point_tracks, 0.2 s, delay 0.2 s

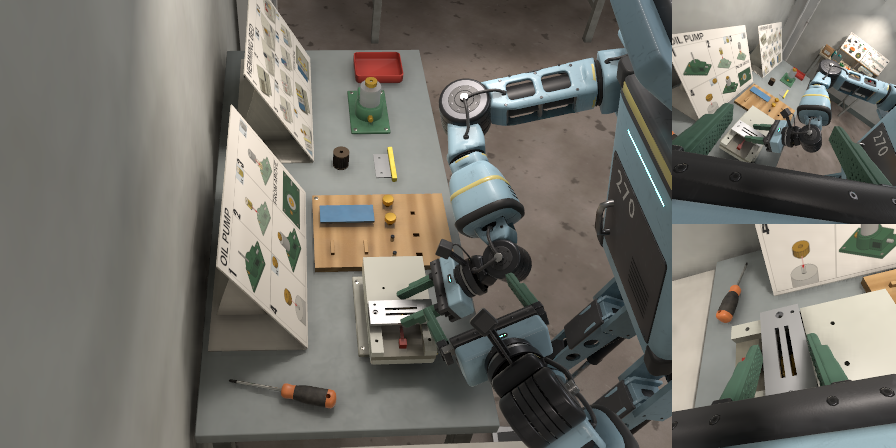R 131 155 1339, -80 43 41, -6 -74 67, 51. L 183 103 969, -21 -49 85, 92 -38 1, 110. Base. Camera 1193, 3 -66 -75
0: (461.9, 280.9, 1.290)
1: (407.8, 322.6, 1.316)
2: (403.1, 291.1, 1.363)
10: (507.7, 357.0, 0.867)
11: (515.5, 281.2, 0.970)
12: (426.5, 318.2, 0.969)
base: (0.000, 0.000, 0.000)

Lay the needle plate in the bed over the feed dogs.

0: (461.4, 282.8, 1.295)
1: (406.5, 321.4, 1.323)
2: (402.7, 294.3, 1.364)
10: (508.0, 356.9, 0.867)
11: (515.8, 281.0, 0.970)
12: (426.7, 318.0, 0.969)
